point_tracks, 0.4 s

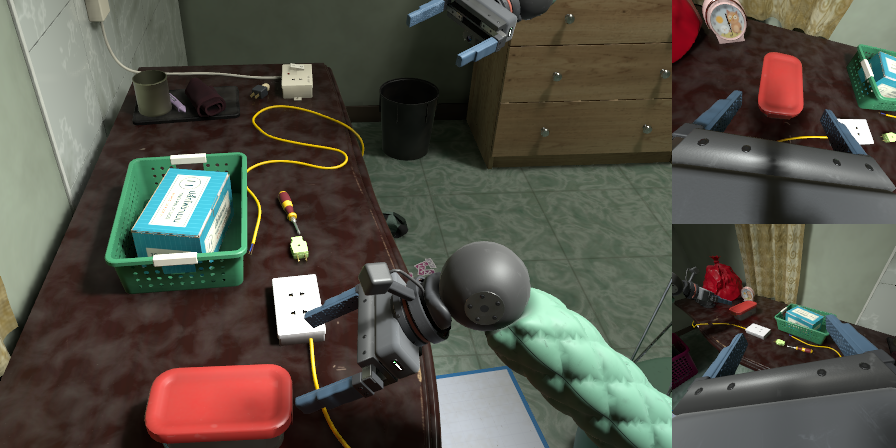R 164 -299 1057, -80 47 -36, -60 -66 46, 110. L -25 148 731, -82 42 38, 4 -63 78, 110. Camera 1454, 0 -79 -61
0: (490.7, 10.3, 1.100)
1: (465.0, 59.0, 1.027)
2: (410.9, 16.1, 1.086)
10: (406.1, 317.2, 0.685)
11: (316.3, 313.3, 0.781)
12: (308.3, 405.7, 0.680)

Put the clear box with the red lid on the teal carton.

0: (490.7, 10.3, 1.100)
1: (465.1, 59.0, 1.027)
2: (411.0, 16.0, 1.086)
10: (360.9, 325.4, 0.719)
11: (279.6, 332.3, 0.812)
12: (278.0, 421.6, 0.709)
